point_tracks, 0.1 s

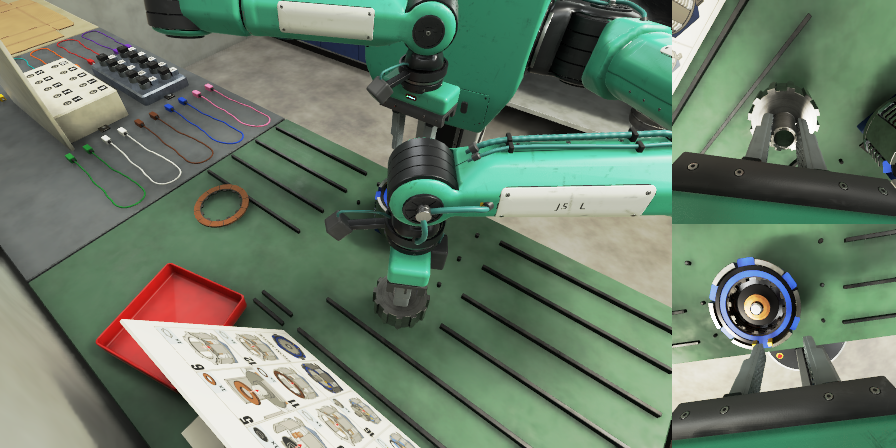R 130 -134 660, 3 66 75, -78 -45 42, 44. L 96 94 555, 3 66 75, 18 -74 65, 26. Base. Camera 1418, -3 -66 -75
0: (419.6, 81.1, 0.570)
1: (426.0, 152.9, 0.647)
2: (394.2, 139.4, 0.673)
10: (410.7, 234.7, 0.465)
11: (402.1, 274.2, 0.570)
12: (400.1, 301.0, 0.540)
base: (0.000, 0.000, 0.000)

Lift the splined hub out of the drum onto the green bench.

0: (440.1, 88.4, 0.571)
1: (444.4, 159.4, 0.647)
2: (412.4, 145.4, 0.675)
10: (407.9, 248.2, 0.488)
11: (399.4, 291.1, 0.584)
12: (398.6, 302.5, 0.571)
